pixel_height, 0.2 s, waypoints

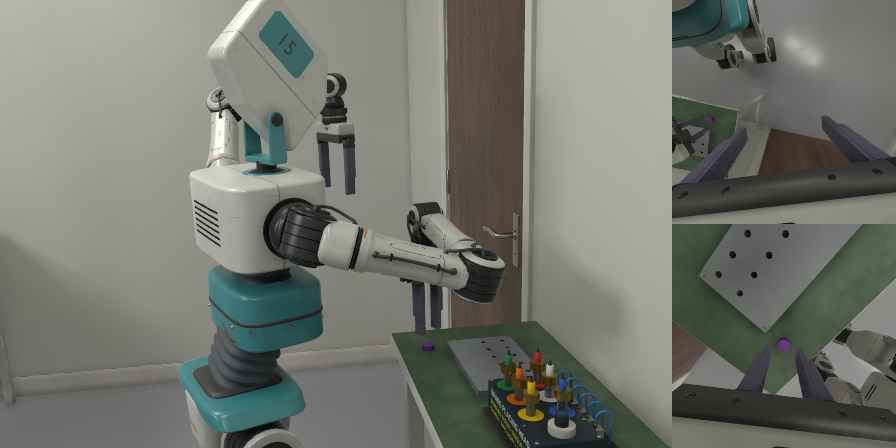R 181 595 1448, 0 100 0, -77 0 -63, 40. L -12 309 1732, 0 100 0, -46 0 89, 128. Base. Camera 652, -1 23 97, 100 5 0

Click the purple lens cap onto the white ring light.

R427328050501499500500 L337185343 B500500500
